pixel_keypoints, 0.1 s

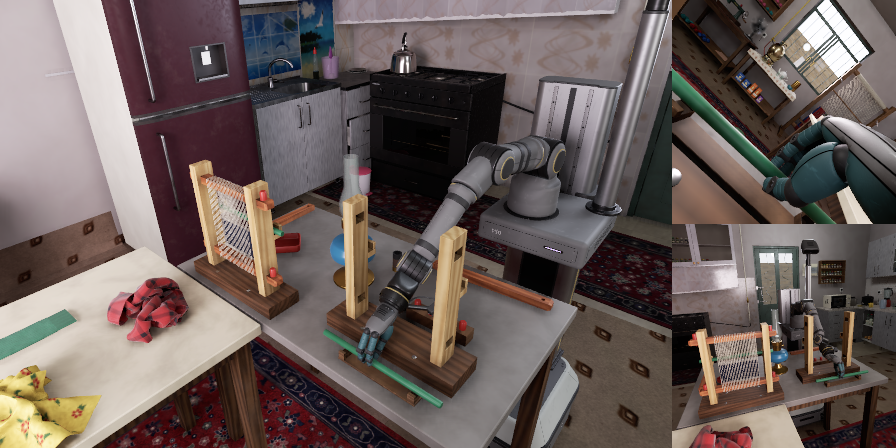R 73 281 938, -22 96 20, -64 1 -77, 9, tips 13 28 104, 18 49 105, 4 50 105. Base. Camera 1532, -4 -88 -47

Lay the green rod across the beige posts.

R547604485537683481532687489t501511497i500493497m500497499 B500500500
